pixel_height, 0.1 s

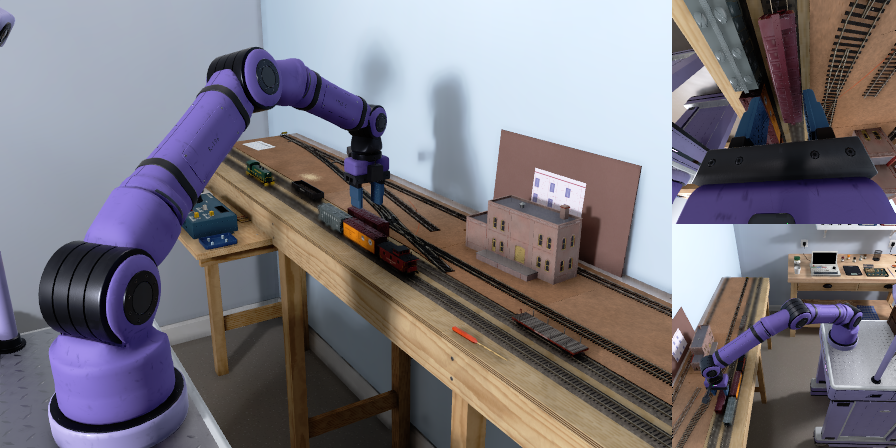R 58 503 1536, -1 100 -1, 87 1 49, 44. Camera 590, -1 34 94, 100 3 0

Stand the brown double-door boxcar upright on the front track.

R367201081501502499500
